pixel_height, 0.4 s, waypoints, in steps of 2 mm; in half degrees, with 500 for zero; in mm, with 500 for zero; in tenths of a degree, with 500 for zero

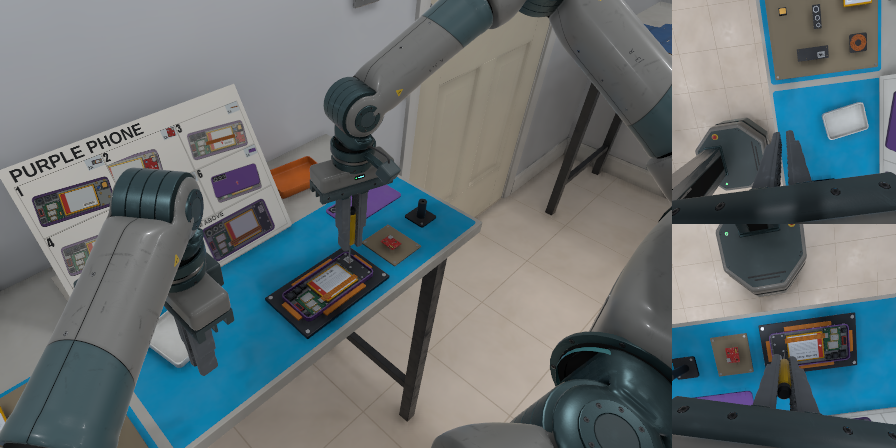R 28 610 656, 0 100 0, -89 0 -46, 14. L -172 570 383, 0 100 0, -70 0 71, 9. Base. Camera 1545, 0 66 75, 100 0 0

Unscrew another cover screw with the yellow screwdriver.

R350240467500614500486 L202358488500500500501 B500500500
